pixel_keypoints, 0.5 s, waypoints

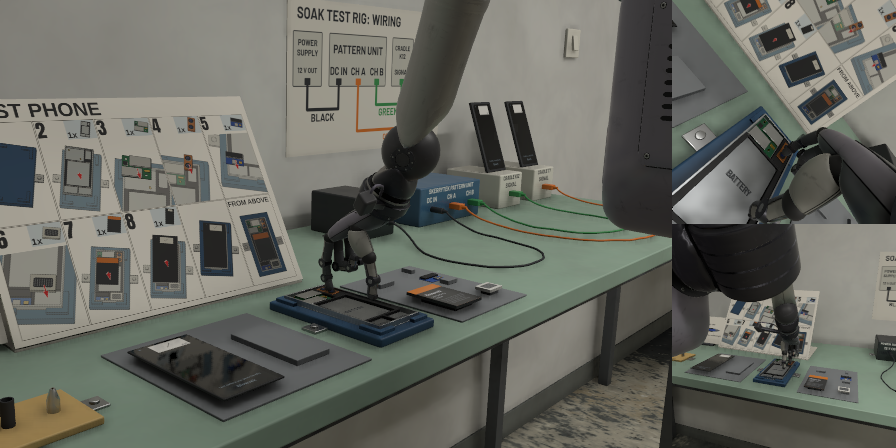R 17 82 962, 4 99 14, -72 -7 69, 43, tips 13 1 104, 12 77 105, 5 36 62, -8 34 55. Base. Camera 310, 2 -98 -21

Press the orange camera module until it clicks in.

R508443500532583495495576499t500500500i500501500m500501500r500500499 B500500500
